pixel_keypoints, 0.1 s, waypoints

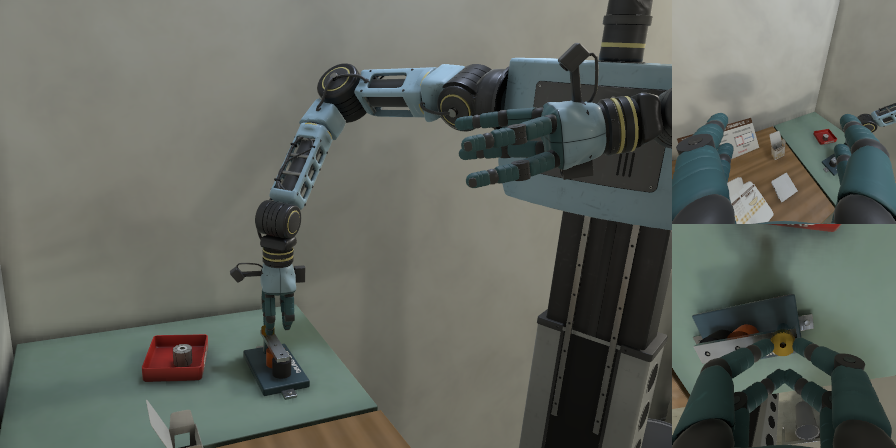R -117 201 1169, -4 95 30, -21 -30 93, 17, tips 18 -18 130, 19 16 131, -19 5 127, -19 -4 127. L 151 -83 647, -97 14 19, 14 -32 94, 112, tips 19 66 131, 19 -66 131, -19 -66 131, -19 66 131. Camera 620, 4 -95 -30

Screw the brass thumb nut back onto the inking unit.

R441565499442652505441644494t500503499i500494497m500496498r500504498 L749361499631371499640407499
